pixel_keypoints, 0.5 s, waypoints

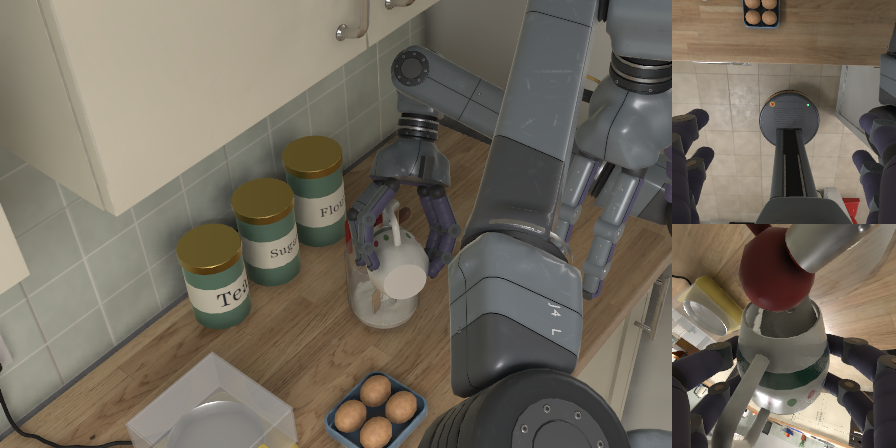R 90 54 1290, -15 99 5, 93 12 34, 73, tips 22 -47 175, 22 46 175, -22 46 176, -22 -47 175. L 286 1 908, 7 75 66, 66 -53 53, 151, tips 22 88 176, 22 -88 176, -22 -88 176, -22 88 176. Camera 1093, -7 -75 -66

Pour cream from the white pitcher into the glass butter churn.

R573431499536548501585557497t500524495i500466492m500466492r500534492 L795358500
